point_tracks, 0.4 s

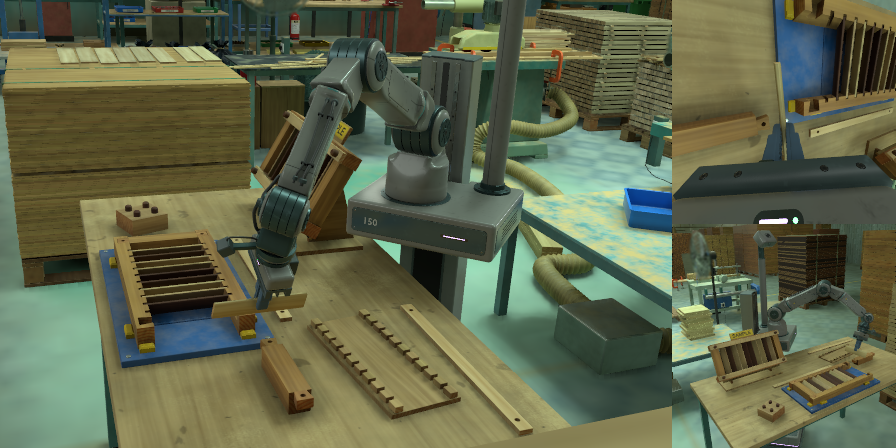R -135 138 1402, -23 70 67, -33 -71 62, 6. Base. Camera 754, 4 -94 -35
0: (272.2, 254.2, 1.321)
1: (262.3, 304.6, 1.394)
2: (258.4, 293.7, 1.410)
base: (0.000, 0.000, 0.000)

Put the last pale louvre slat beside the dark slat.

0: (221.8, 249.8, 1.348)
1: (212.2, 291.8, 1.433)
2: (210.2, 282.8, 1.443)
